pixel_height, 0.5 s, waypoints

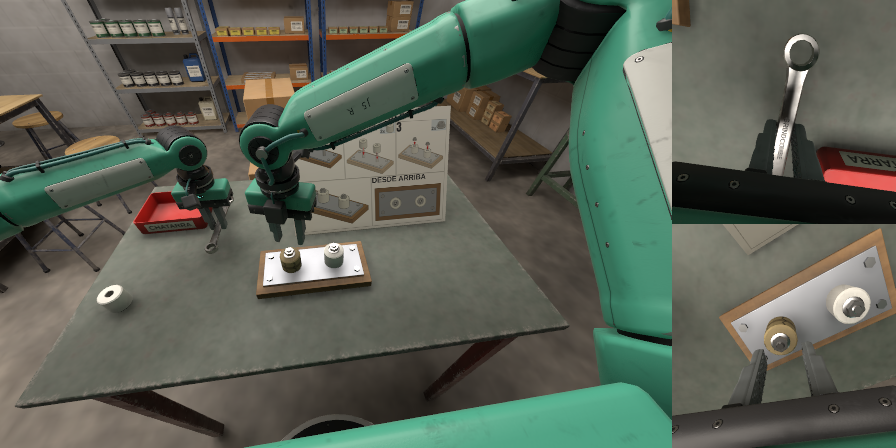R -93 370 339, 0 100 0, 99 0 -17, 37. L -299 446 451, 1 100 0, -99 1 -11, 17. Base. Camera 493, 0 70 71, 100 0 0

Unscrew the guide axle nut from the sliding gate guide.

R288248086500507501500 L222231010501498501516 B500500500
